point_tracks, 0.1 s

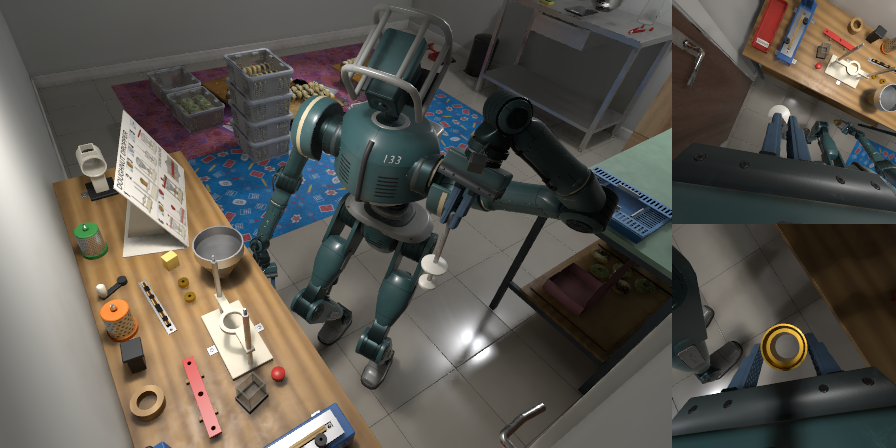R -283 279 1697, 5 97 25, -96 12 -25, 58. L 211 -8 784, -32 83 46, -72 -53 46, 9. Base. Camera 1790, 8 -73 -68
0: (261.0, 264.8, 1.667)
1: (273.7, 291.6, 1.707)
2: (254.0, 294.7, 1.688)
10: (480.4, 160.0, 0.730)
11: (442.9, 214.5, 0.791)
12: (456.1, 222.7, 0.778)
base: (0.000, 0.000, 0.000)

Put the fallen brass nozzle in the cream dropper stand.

0: (261.1, 264.5, 1.667)
1: (272.5, 291.5, 1.705)
2: (255.3, 294.2, 1.689)
10: (481.1, 159.4, 0.730)
11: (445.4, 215.2, 0.789)
12: (454.7, 220.9, 0.779)
base: (-0.020, 0.021, -0.085)
